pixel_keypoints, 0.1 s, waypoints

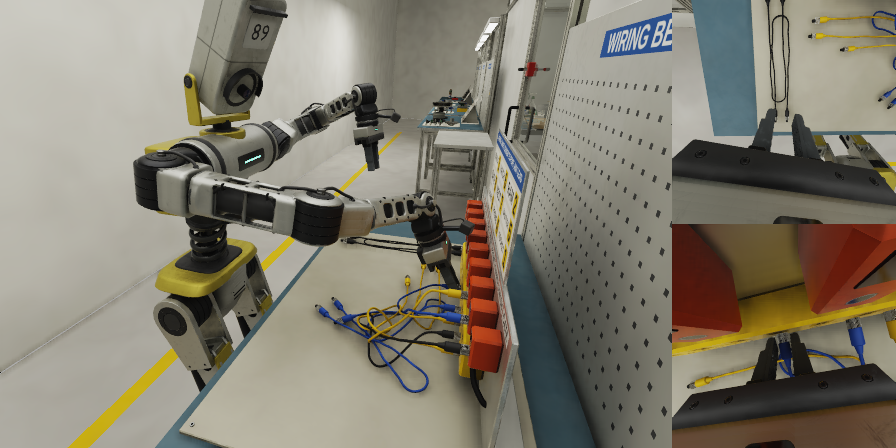R 277 143 875, 45 87 21, -30 36 -88, 19. L 115 -177 1138, 16 94 29, -49 33 -80, 24. Base. Camera 530, 0 -92 -38

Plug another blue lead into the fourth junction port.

R596524500616582503616597496 L531353501533414500539410500 B500500500
